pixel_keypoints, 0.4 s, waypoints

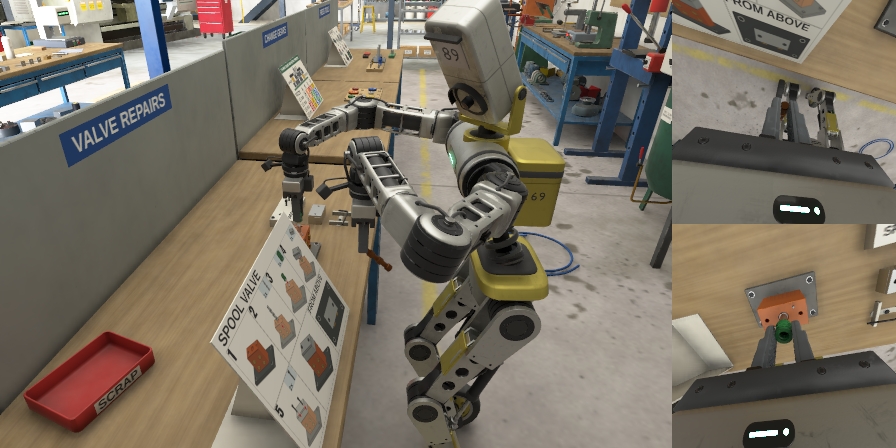R -104 -27 1287, 1 87 49, 16 -48 86, 22. L 59 45 1007, 0 88 48, 10 -48 87, 11. Base. Camera 742, -1 -88 -48

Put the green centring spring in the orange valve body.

R459427502461490507463483497 L528454500526526495526533505 B500500500
